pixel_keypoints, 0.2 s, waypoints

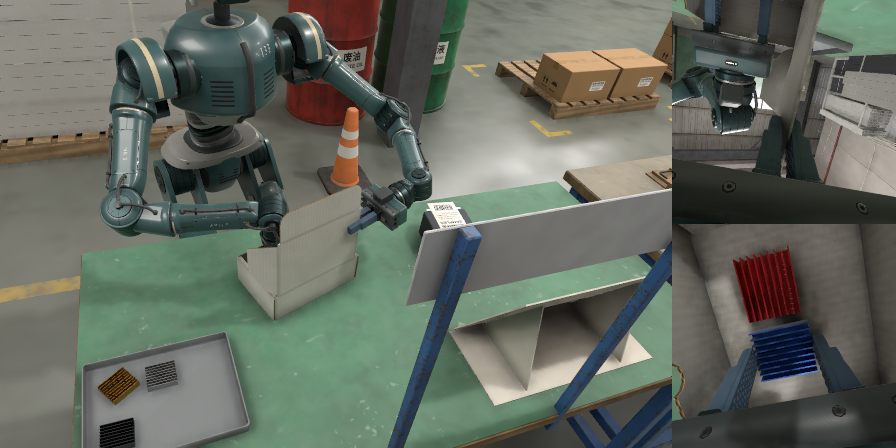R -114 116 1201, 9 66 75, 61 55 -57, 57. L 32 5 1102, -79 47 -39, 61 54 -59, 7. Base. Camera 1679, 9 -76 -65

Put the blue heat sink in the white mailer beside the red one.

R443524501443555503462587498 L554467502516507504511499500 B500500500
